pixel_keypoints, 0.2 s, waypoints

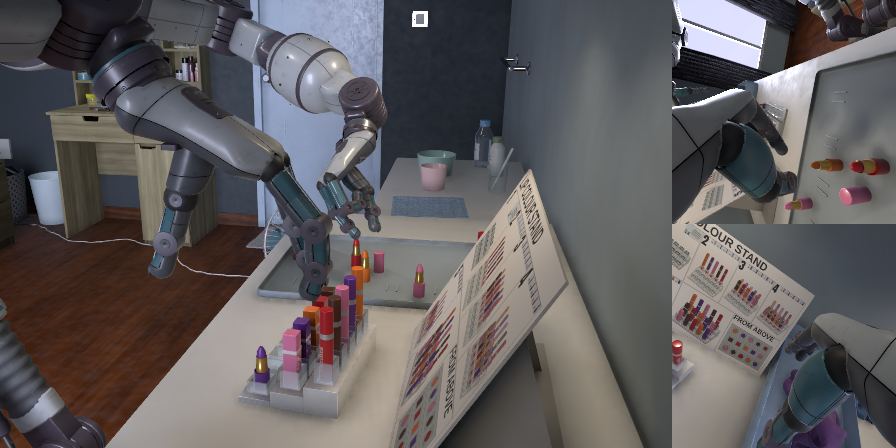R -88 38 588, 0 96 29, 97 7 -22, 119, tips 21 -14 152, 30 130 154, 6 130 155. L 48 3 1178, 41 90 -16, 71 -20 68, 15, tips 21 -34 153, 23 -83 155, 9 -54 93. Base. Camera 462, 0 -96 -30

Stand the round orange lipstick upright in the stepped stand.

R394359499329551499475569499t500500500i500500500 L501430511534515513519522510t500500500i500501499m500499499 B500500500
